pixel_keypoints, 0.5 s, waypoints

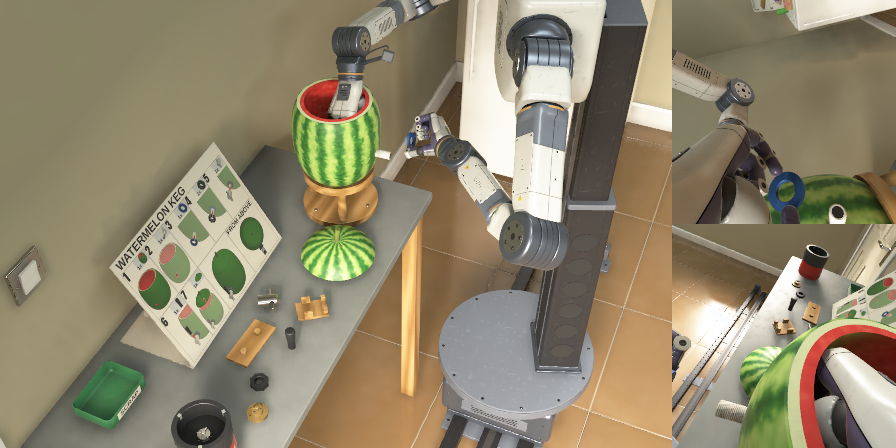R 63 -202 2132, 34 73 60, -49 68 -55, 0, tips 10 37 124, 24 50 125, 6 45 63, -10 43 56, -21 42 51. L 170 -194 2101, -78 2 63, -41 75 -53, 19, tips 17 -22 107, 17 -70 108, 6 -44 67, -10 -41 60, -21 -40 54. Base. Camera 1593, -5 -71 -70

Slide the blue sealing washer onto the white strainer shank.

R510309499529366499525375499t501517493i496483493m500500500r499500500l500500500 L617367500570379502574369498t500498499i501504499m500500500r500500500l501500500 B500500500
